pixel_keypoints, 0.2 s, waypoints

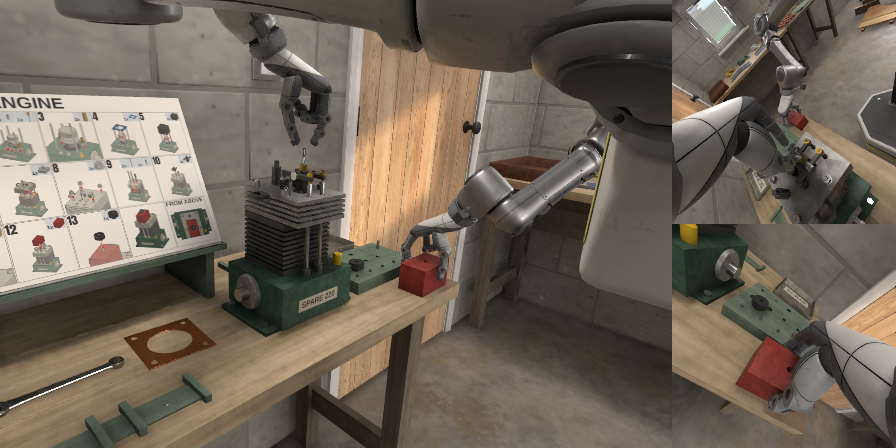R 201 103 1000, -6 96 29, -72 -24 65, 62, tips 12 11 134, 26 89 135, 7 90 135, -11 47 60. L -54 -153 773, -6 96 29, -91 7 -42, 9, tips 16 -33 134, 17 -68 135, 7 -47 80, -11 -44 72. Base. Camera 422, 6 -95 -29

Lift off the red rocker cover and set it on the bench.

R593490500604574498571557502t500498500i500503500m500503500r499499500 L471282507459388506477388508t500500500i500500500m500500500r500500499 B500500500
